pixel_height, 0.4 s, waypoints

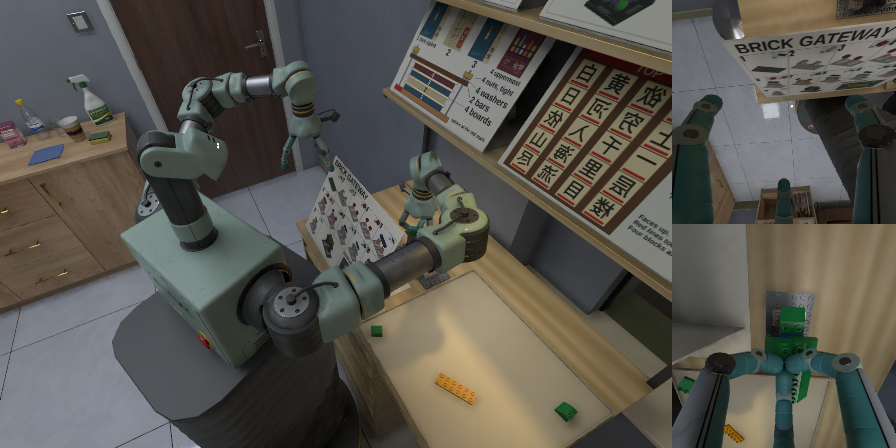R 191 809 777, -1 100 1, 100 1 -1, 4, tips 0 -10 133, 9 5 134, -8 5 132. L -125 608 912, 0 100 0, 76 0 -65, 142, tips 0 82 147, 71 -41 147, -71 -41 147. Base. Camera 944, -5 70 71, 100 8 0

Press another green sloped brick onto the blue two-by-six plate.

R417231131500500500496t500504497i495496496m505498496 L310158336500500500500 B500500500
